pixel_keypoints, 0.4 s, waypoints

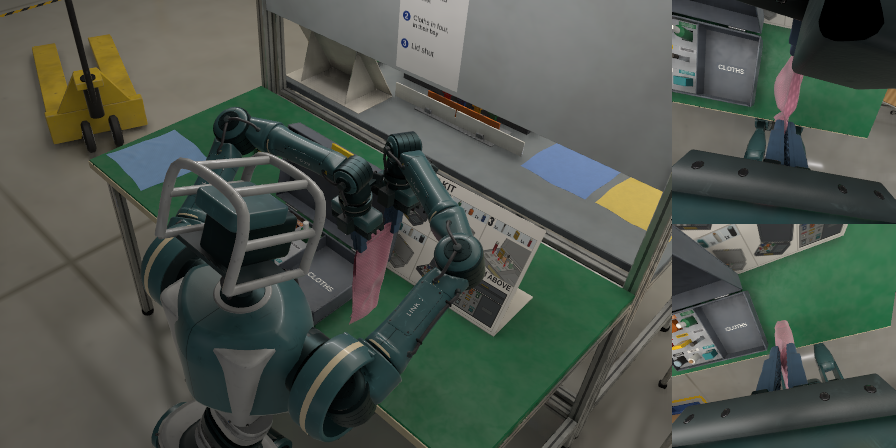R 127 3 1490, -7 78 62, 67 50 -55, 10. L 53 47 1439, 9 69 72, 68 48 -55, 3. Base. Camera 2094, 1 -76 -65

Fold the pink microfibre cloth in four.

R561436500551497499558504502 L519472501525532502520527499 B500489500
